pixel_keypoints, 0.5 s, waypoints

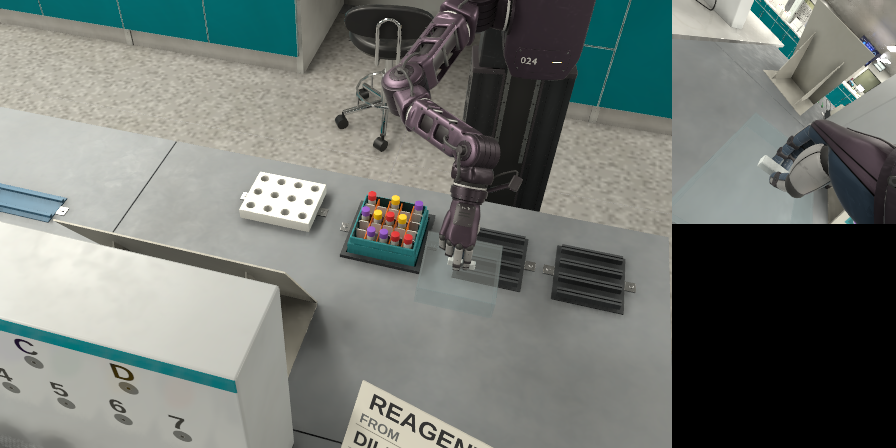R 232 67 1346, 0 71 71, -28 68 -68, 7, tips 12 28 104, 20 47 106, 5 49 105, -8 34 48, -18 34 44. Base. Camera 1158, -1 -70 -72

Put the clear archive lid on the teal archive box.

R588422558585486553582497558t502514495i499492497m500495498r500500499l500501499 B500500500
